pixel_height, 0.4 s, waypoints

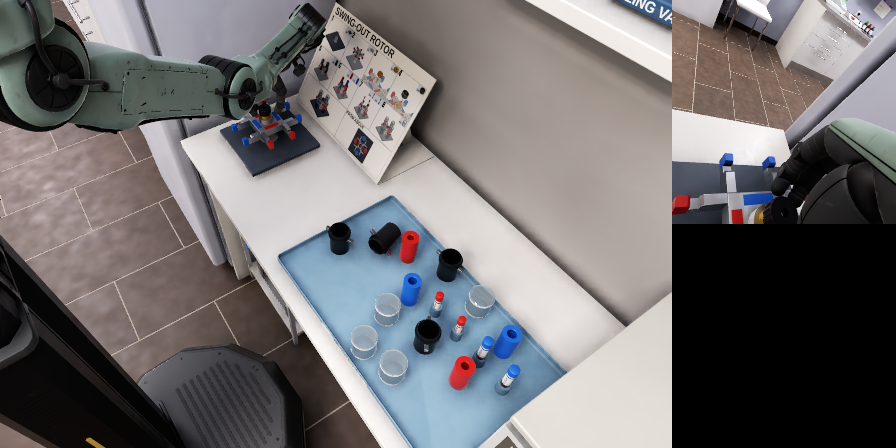R -198 833 1045, 0 100 0, -100 0 7, 42, tips 20 25 148, 31 86 150, 8 87 150, -13 48 79. Base. Camera 949, -1 79 62, 100 2 0

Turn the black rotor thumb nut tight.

R264107116500501500486t500506500i500491500m500491500r500500500 B500500500
